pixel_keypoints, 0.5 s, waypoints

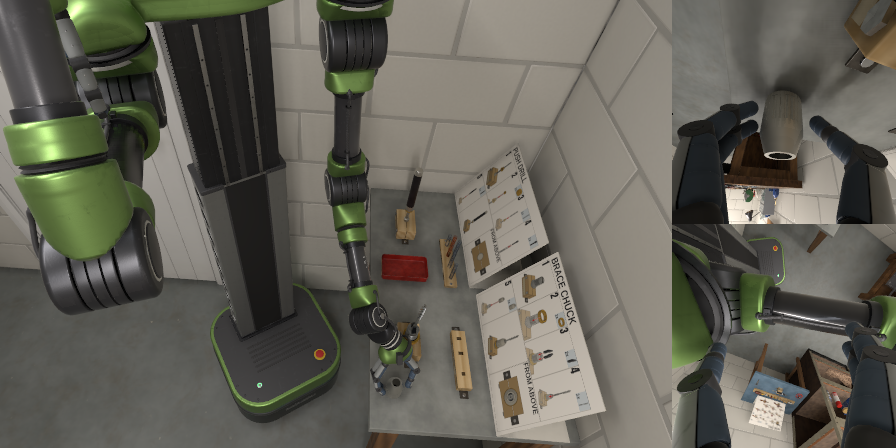R -324 -186 557, -4 63 78, 49 69 -53, 126, tips 0 -75 146, 12 74 147, -12 74 147. L 159 435 1204, 4 92 39, 99 -10 14, 56, tips 0 37 145, 12 -36 147, -12 -36 146. Camera 2034, 4 -63 -78

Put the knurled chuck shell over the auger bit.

R195134500 L558684500569736499546741501t500492500i500508500m500507500
